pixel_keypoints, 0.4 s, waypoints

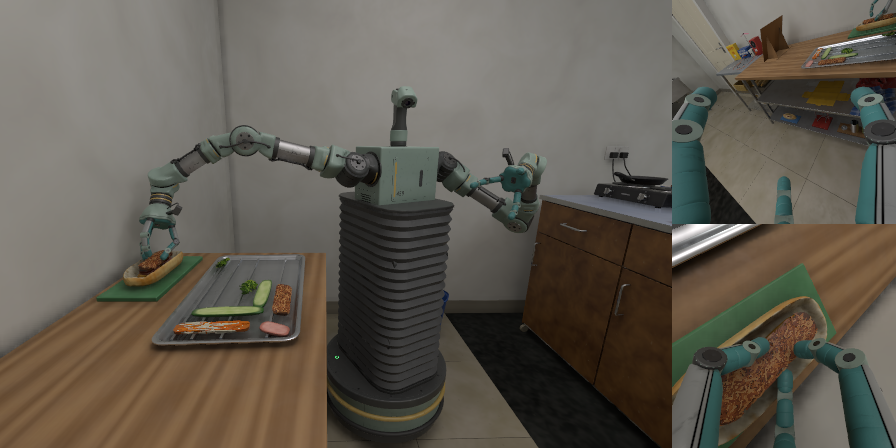R -521 87 917, 5 94 -35, -87 -13 -48, 33, tips 0 -26 147, 18 10 145, -22 14 147. L 487 -96 951, -71 41 -56, -69 -30 66, 142, tips 0 82 147, 71 -41 147, -71 -41 147. Base. Camera 389, 1 -97 -24

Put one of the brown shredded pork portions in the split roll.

R323486500331545504303543495t500492500i510506501m493503500 L679430500636441500692460500 B500500500
